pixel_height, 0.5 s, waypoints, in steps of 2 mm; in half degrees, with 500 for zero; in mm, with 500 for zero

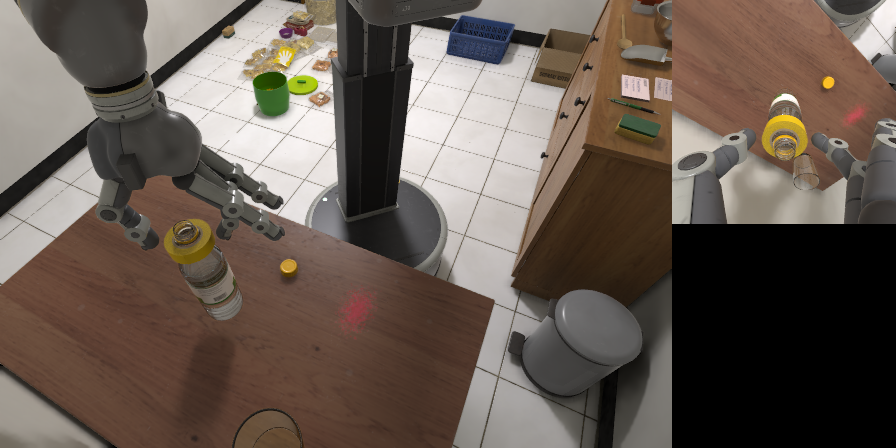R -215 401 317, 1 99 -12, 99 0 13, 75, tips 0 -50 176, 30 118 163, 0 48 178, -30 118 162. Camera 1552, -3 78 63, 100 4 0

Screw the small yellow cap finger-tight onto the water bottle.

R181207594501501500502t500499500i500507494m500501500r500507495
